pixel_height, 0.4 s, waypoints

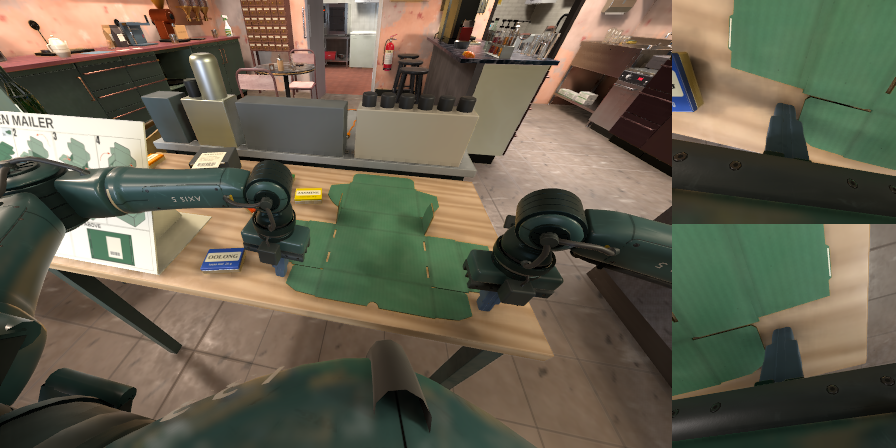R 278 392 205, 8 100 0, 98 -8 -21, 0. L -115 392 280, -9 100 1, 98 9 -19, 0. Base. Head 11 43. Camera 405, 0 68 73, 100 0 0

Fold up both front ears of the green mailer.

R477301010500500500500 L286270011499500500501 B500500500
